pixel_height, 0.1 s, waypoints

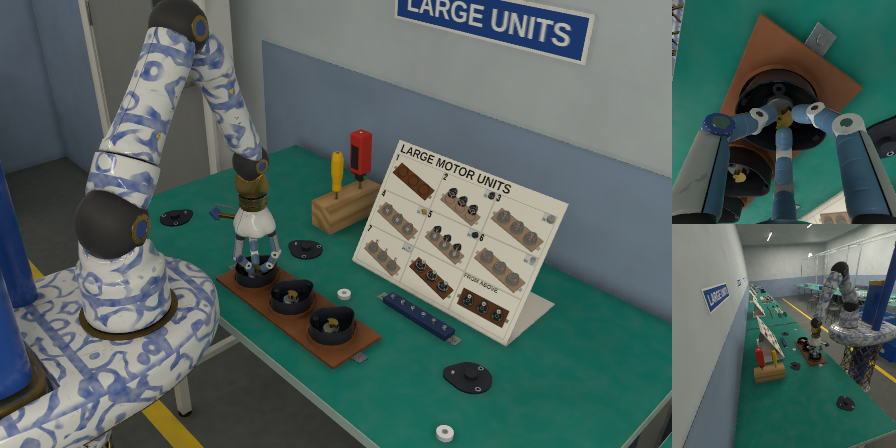R -169 824 1199, -1 100 -1, 72 1 70, 18, tips 0 -16 146, 15 9 146, -14 8 147. Base. Camera 871, 0 51 86, 100 -1 0

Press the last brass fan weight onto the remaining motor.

R256266042500500500485t500504499i497497498m504497498 B500500500
